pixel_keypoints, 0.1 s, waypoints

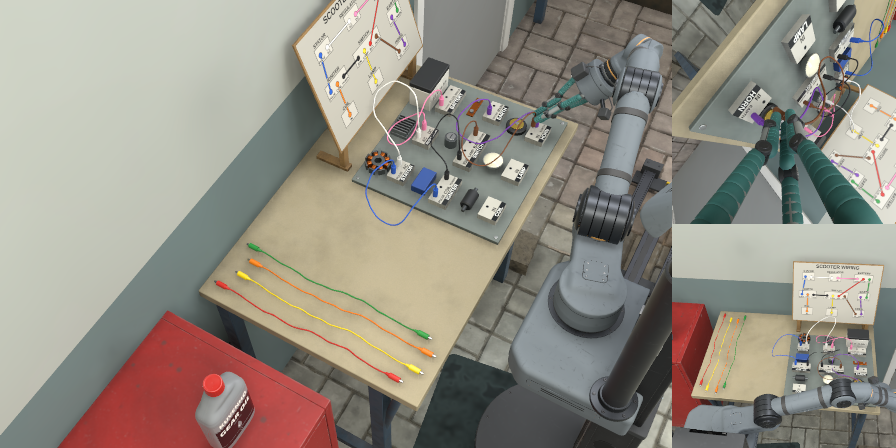R 530 -280 2073, -67 42 61, -38 51 -77, 9. Base. Camera 1653, -6 -57 -82

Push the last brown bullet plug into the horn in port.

R740305501702337500700343503 B500499500
